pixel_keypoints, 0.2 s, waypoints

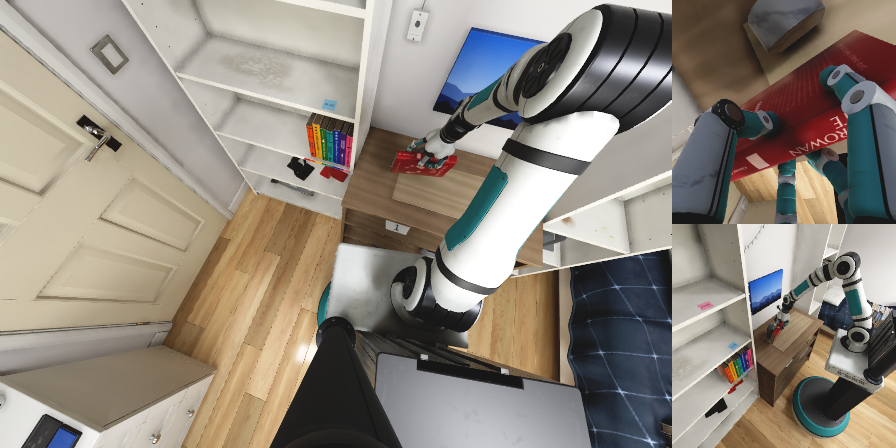R 339 -250 846, -8 18 98, -13 97 -19, 30, tips 0 -20 144, 61 -21 152, 12 21 147, -11 21 147, -64 -21 152. Base. Camera 905, 0 -36 -93

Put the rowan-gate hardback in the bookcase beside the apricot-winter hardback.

R588385498574398497575411504t500524484i488515500m491474485r510475486l511515500 B500500500
